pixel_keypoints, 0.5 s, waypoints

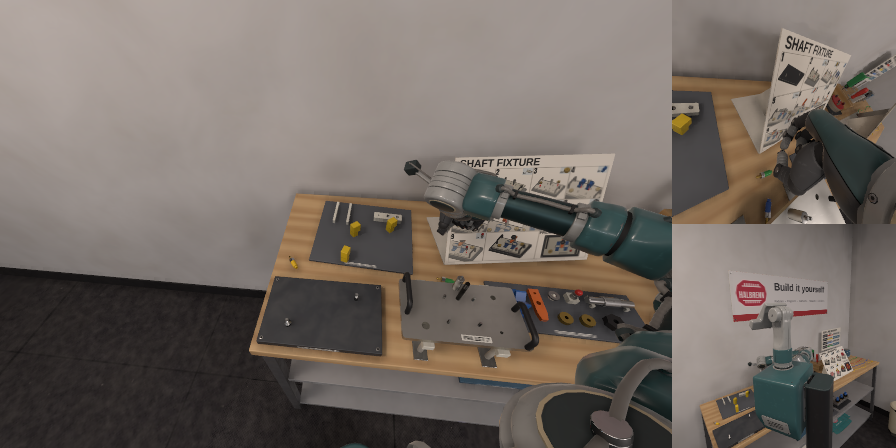R 274 15 660, 1 67 74, 82 -43 38, 0, tips 18 35 107, 20 54 108, 6 45 63, -10 42 56, -22 41 51. Base. Head -20 47. Camera 662, 0 -68 -73

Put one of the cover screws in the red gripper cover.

R683455404654519414661512419t501506497i500494496m500500500r500500500l500500500 B500500500
